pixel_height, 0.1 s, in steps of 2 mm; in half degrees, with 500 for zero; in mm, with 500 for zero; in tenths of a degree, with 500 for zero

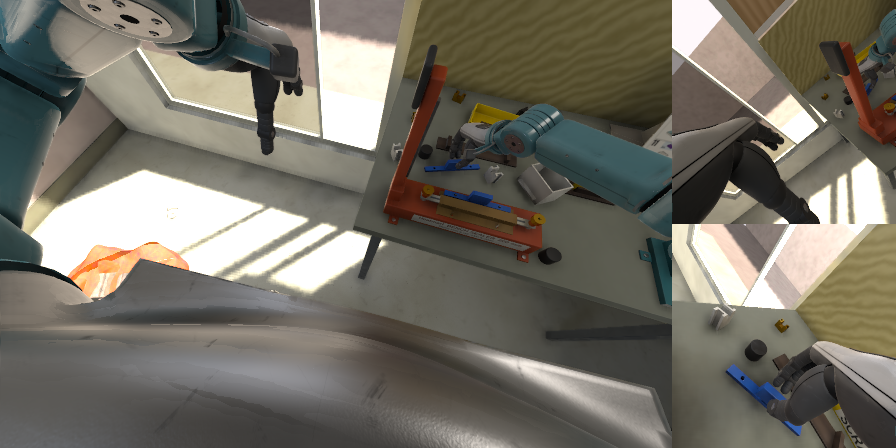R 319 521 437, 1 100 0, -6 0 100, 18, tips 15 30 124, 23 63 126, 7 63 125. L -77 253 292, 0 100 0, -24 0 -97, 96, tips 15 12 123, 21 -106 124, 4 -106 125. Base. Camera 1360, 0 90 43, 100 0 0

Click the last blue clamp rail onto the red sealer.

R455160416500500501492t500504500i500493500m500495500 L280113553
